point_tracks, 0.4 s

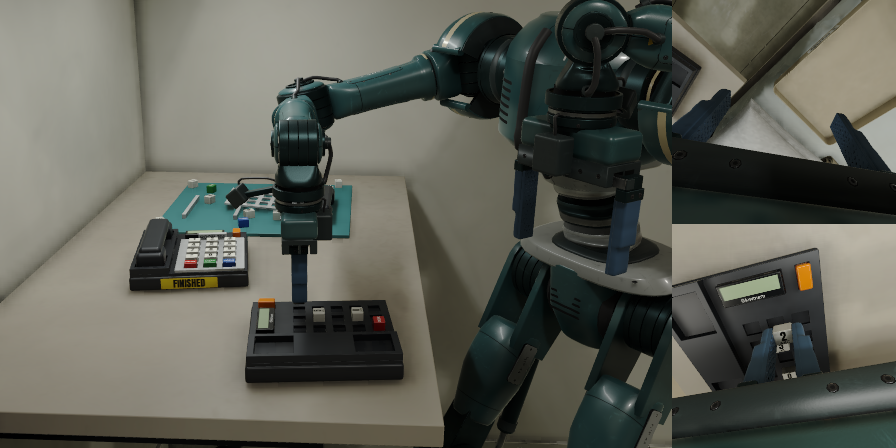R -51 91 1074, -1 95 32, -6 -32 94, 19. L 232 19 771, -1 95 32, 53 27 -80, 110. Base. Camera 497, 1 -95 -32
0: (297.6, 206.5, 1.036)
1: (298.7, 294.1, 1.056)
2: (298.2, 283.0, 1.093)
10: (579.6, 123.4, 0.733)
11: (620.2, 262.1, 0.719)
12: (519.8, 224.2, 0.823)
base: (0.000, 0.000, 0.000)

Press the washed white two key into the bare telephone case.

0: (297.2, 214.0, 1.031)
1: (298.3, 299.2, 1.059)
2: (298.1, 293.4, 1.078)
10: (579.4, 123.1, 0.733)
11: (620.0, 261.8, 0.719)
12: (519.6, 223.9, 0.824)
